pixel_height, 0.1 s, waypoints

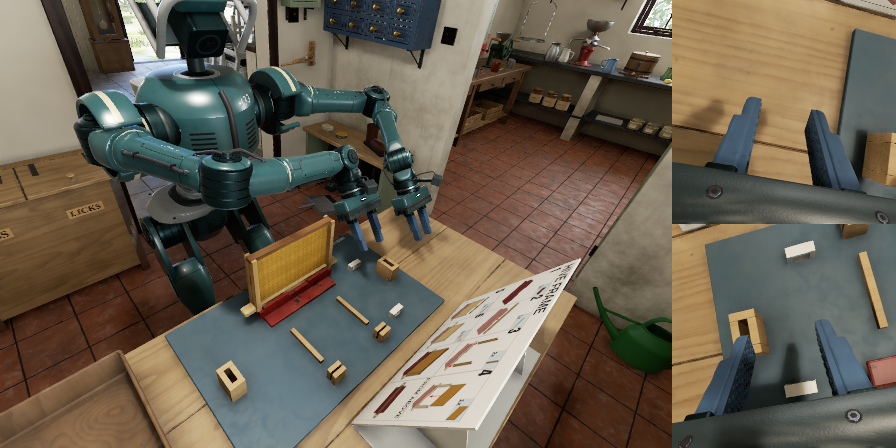R 124 516 627, 40 81 -44, -73 0 -68, 48. L 281 550 719, 41 81 -42, -71 0 -70, 36. Base. Camera 648, 4 60 80, 100 -7 0

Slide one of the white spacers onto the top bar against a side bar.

R355245082501498501500 L422232097500501500500 B500500500
